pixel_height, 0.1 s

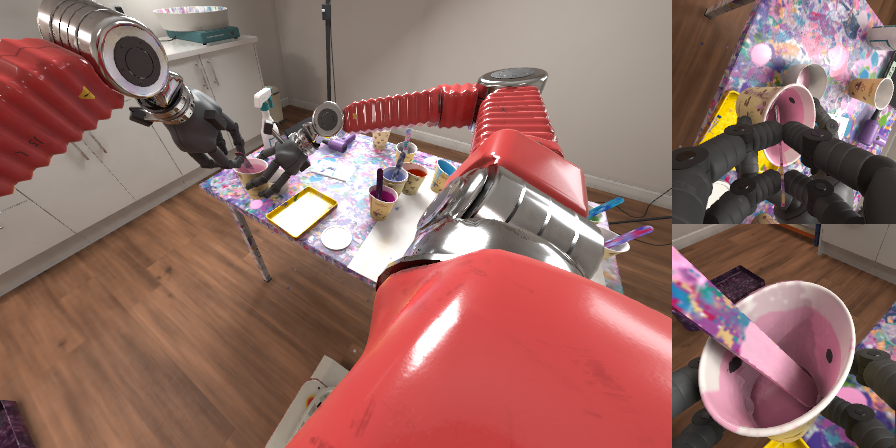R -202 352 466, -81 56 -16, -19 0 98, 52, tips 18 -33 146, 18 35 147, -18 30 146, -18 -32 146. L -217 247 417, 6 83 56, 8 -56 82, 0, tips 18 5 146, 18 -8 146, -18 -8 147, -18 6 147. Camera 505, 0 74 67, 100 0 0

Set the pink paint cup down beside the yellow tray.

R256179157500500500485t500510498i500482496m500486497r500516496 L232158247t500497499i500504499m500507497r500493498
